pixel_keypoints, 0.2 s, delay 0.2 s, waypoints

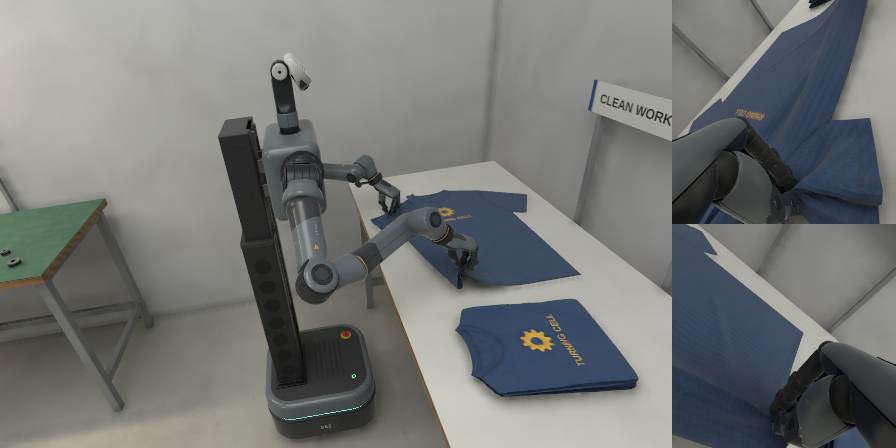R 380 123 1215, 18 84 51, 97 -22 2, 0, tips 15 38 123, 24 50 125, 6 51 124, -13 48 121. L 224 -51 1662, 12 86 50, -91 -10 39, 2, tips 16 -32 124, 24 -50 125, 6 -51 126, -13 -48 122. Base. Camera 1655, -11 -86 -51

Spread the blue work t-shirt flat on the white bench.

R623510499621560499627558499t506534482i498479489m500490494r500500500 L547442498547481497549481500t502480493i499512495m500507497r500500499 B500500499
